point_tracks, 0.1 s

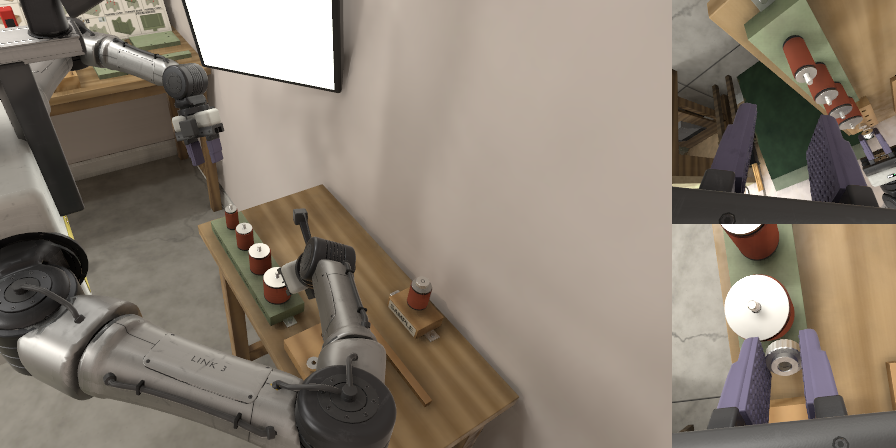R -76 103 944, -36 23 90, 85 -32 42, 24. L -296 -152 1113, 20 94 29, 94 -10 -32, 39. Base. Camera 842, 6 -74 -67
0: (316.1, 266.6, 0.836)
1: (286.0, 280.1, 0.935)
2: (305.9, 271.9, 0.954)
10: (191.4, 104.4, 1.078)
11: (217.4, 155.0, 1.104)
12: (195.3, 158.7, 1.123)
base: (0.000, 0.000, 0.000)

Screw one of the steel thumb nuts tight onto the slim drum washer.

0: (322.3, 260.1, 0.842)
1: (290.1, 263.4, 0.943)
2: (306.0, 257.0, 0.958)
10: (202.1, 111.1, 1.085)
11: (230.2, 159.3, 1.092)
12: (208.6, 166.2, 1.112)
